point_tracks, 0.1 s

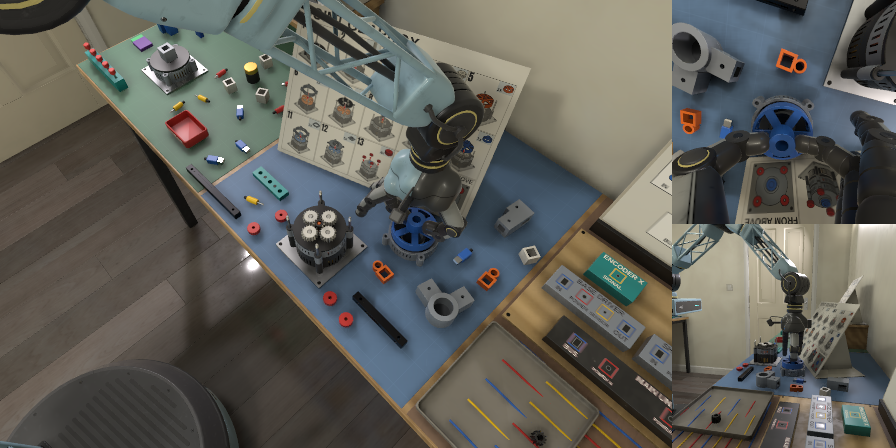R 142 -2 804, 3 53 84, -81 -48 33, 26, tips 0 -28 157, 30 95 176, 0 21 160, -30 103 174. Camera 746, -2 -52 -86
0: (423.0, 180.9, 0.703)
1: (425.0, 227.9, 0.797)
2: (402.6, 215.5, 0.812)
3: (0.000, -0.028, 0.157)
4: (0.030, 0.095, 0.176)
5: (0.000, 0.021, 0.160)
6: (-0.030, 0.103, 0.174)

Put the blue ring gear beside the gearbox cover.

0: (422.5, 183.3, 0.709)
1: (420.9, 227.7, 0.805)
2: (405.9, 219.3, 0.815)
3: (0.000, -0.021, 0.155)
5: (0.000, 0.010, 0.154)
6: (-0.030, 0.108, 0.170)
